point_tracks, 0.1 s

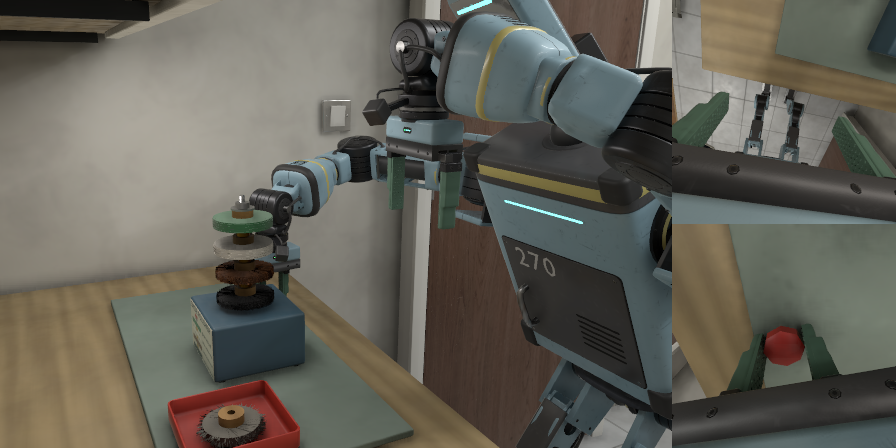R -135 166 1268, -1 97 25, -84 13 -53, 37. L 113 -20 801, -1 97 25, -44 -23 87, 110. Base. Camera 507, 1 -97 -25
0: (270.8, 246.8, 1.237)
1: (283.7, 298.2, 1.283)
2: (259.5, 303.5, 1.252)
10: (422.6, 117.9, 0.771)
11: (393.4, 199.0, 0.857)
12: (448.0, 219.0, 0.744)
base: (0.000, 0.000, 0.000)

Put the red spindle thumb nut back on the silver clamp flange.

0: (270.7, 246.7, 1.238)
1: (281.1, 298.7, 1.280)
2: (262.0, 302.9, 1.256)
10: (422.4, 117.8, 0.771)
11: (393.3, 198.9, 0.857)
12: (447.7, 218.9, 0.744)
